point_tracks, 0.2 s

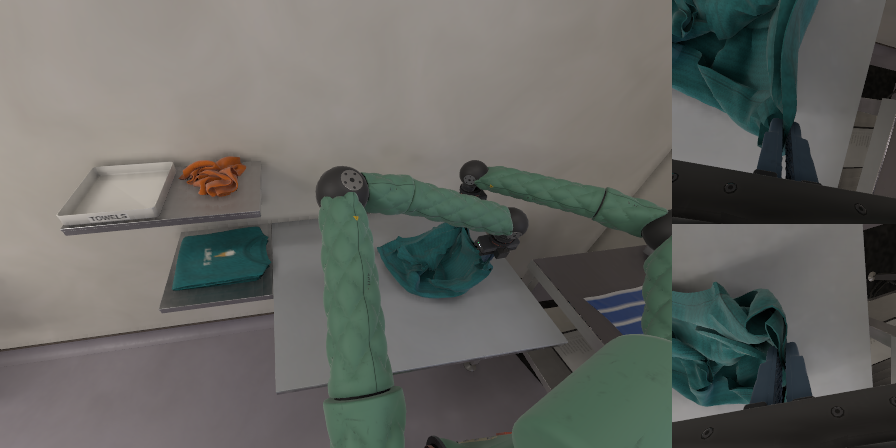R 483 -16 1165, 13 72 68, 98 -17 0, 6. L 501 110 1026, 10 54 83, 98 -18 -1, 6. Base. Camera 966, 2 -74 -67
0: (468.3, 193.5, 1.084)
1: (459.7, 219.2, 1.165)
2: (466.6, 218.0, 1.165)
10: (498.2, 238.1, 0.926)
11: (489.9, 255.5, 1.026)
12: (482.3, 256.9, 1.026)
base: (0.000, 0.000, 0.000)

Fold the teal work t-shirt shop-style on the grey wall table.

0: (473.1, 198.4, 1.101)
1: (464.4, 223.3, 1.183)
2: (471.4, 222.1, 1.183)
10: (503.8, 243.1, 0.942)
11: (495.3, 259.6, 1.043)
12: (487.3, 261.1, 1.043)
